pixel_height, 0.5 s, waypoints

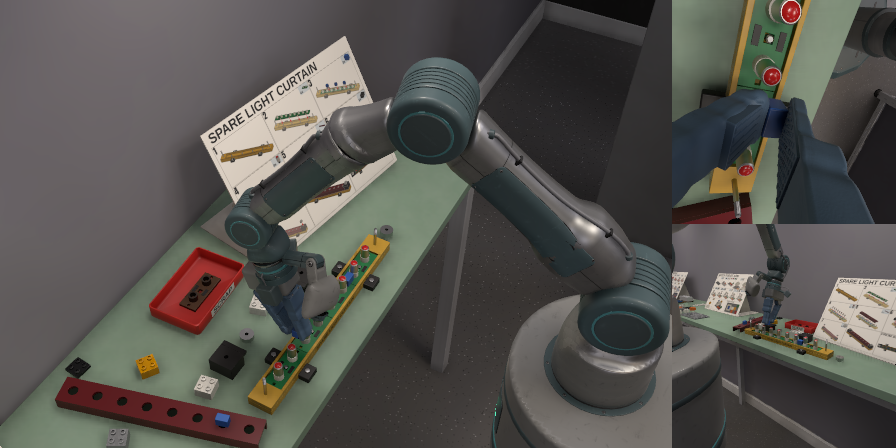R -62 1195 922, 27 95 -14, 83 -31 -47, 13. Base. Camera 1276, 0 71 70, 100 0 0

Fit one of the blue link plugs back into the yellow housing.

R301337055500500500487 B500500500
